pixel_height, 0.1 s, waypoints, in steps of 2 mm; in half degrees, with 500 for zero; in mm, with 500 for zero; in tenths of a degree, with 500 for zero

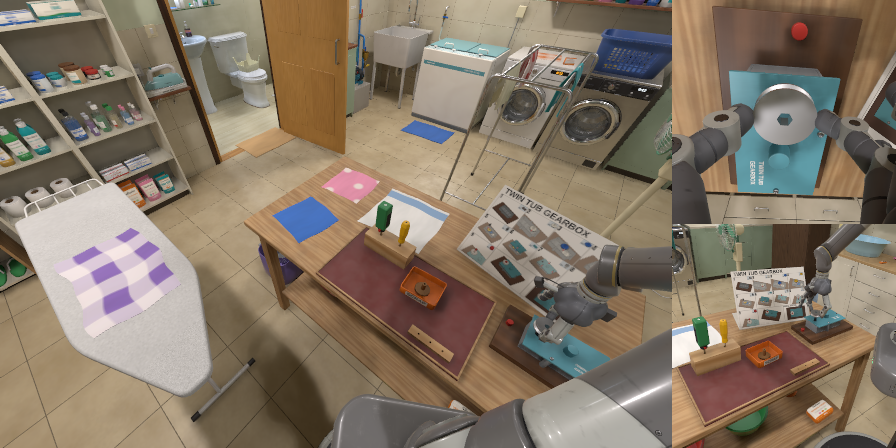R 594 748 336, 0 100 0, 64 0 76, 53, tips 0 -38 176, 30 94 176, 0 38 178, -30 96 176. Base. Camera 1681, 0 71 70, 100 0 0

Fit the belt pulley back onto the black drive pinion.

R545327458500500500486t500510498i500500500m500485497r500500500 B501500500
